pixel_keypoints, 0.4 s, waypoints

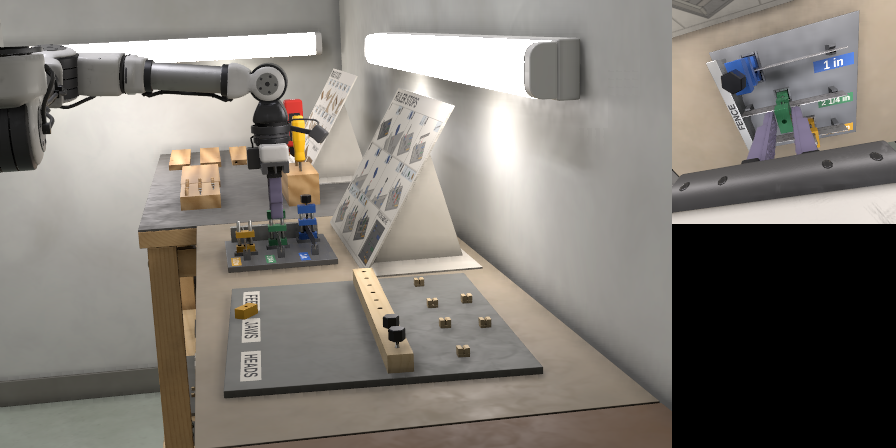R -105 -25 1697, 5 98 21, 13 20 -97, 20. Base. Camera 404, -5 -98 -21

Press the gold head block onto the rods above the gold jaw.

R435360494438459494440465494 B500500500
